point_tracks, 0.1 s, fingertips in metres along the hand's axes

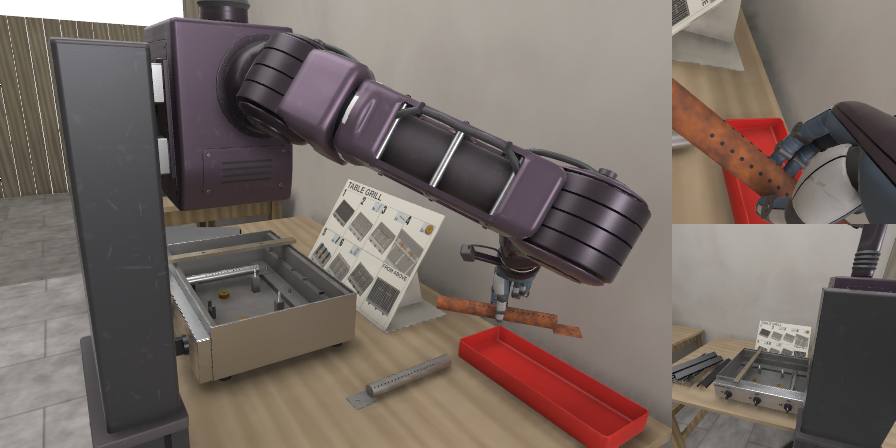R 286 152 809, -4 95 31, 32 -28 91, 20, tips 12 22 104, 20 55 105, 5 55 105, -8 36 47, -19 36 42. Base. Camera 537, 3 -95 -31
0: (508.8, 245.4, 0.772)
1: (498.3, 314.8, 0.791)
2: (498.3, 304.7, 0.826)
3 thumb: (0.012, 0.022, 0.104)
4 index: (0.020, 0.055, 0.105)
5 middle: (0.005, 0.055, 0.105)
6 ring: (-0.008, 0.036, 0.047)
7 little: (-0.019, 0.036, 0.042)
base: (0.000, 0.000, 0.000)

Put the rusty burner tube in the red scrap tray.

0: (523.9, 245.7, 0.781)
1: (512.2, 312.3, 0.807)
2: (514.4, 306.6, 0.827)
3 thumb: (0.015, 0.044, 0.097)
4 index: (0.019, 0.044, 0.102)
5 middle: (0.005, 0.044, 0.101)
6 ring: (-0.008, 0.035, 0.047)
7 little: (-0.018, 0.036, 0.042)
